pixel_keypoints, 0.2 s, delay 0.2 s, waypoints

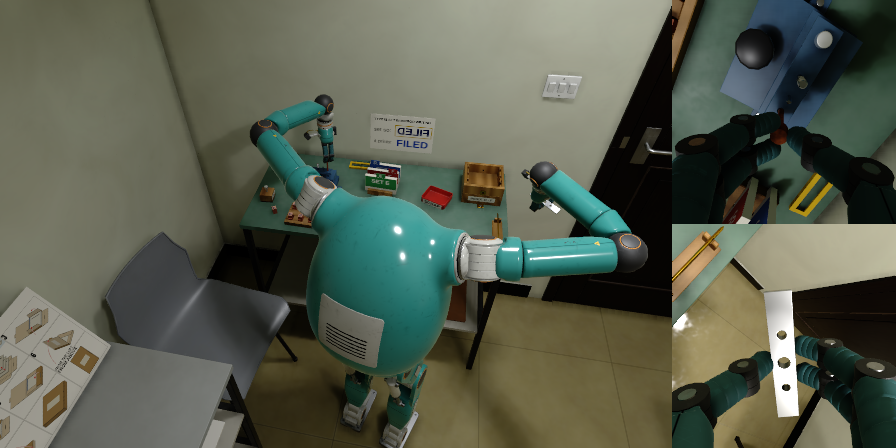R 668 -73 1498, 40 27 87, 69 -72 -10, 13, tips 0 -16 145, 12 14 147, -12 15 147. L -36 -263 1852, 3 71 70, -24 -67 70, 3, tips 0 10 146, 12 -11 147, -12 -9 147. Base. Camera 1257, -4 -71 -70

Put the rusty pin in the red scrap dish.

R706446500703468500708461500t500509496i500491497m500493498 L488355493489393491490395496t500496498i500504499m500503499 B500500500
